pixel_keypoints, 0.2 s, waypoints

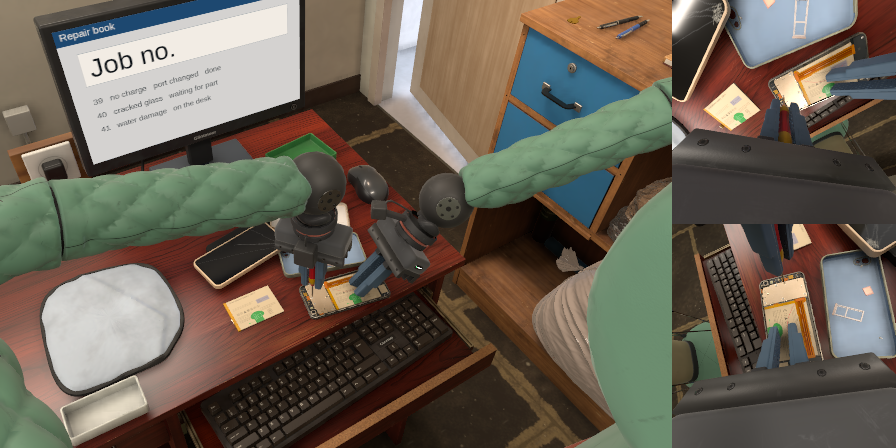R 41 104 1028, -65 68 33, -38 -67 64, 13. L -38 89 986, -4 70 71, 95 26 -20, 13. Base. Camera 824, 4 -70 -71

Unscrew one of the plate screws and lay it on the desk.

R570523503527604504519583504 L477504501481583502470578500 B500500500
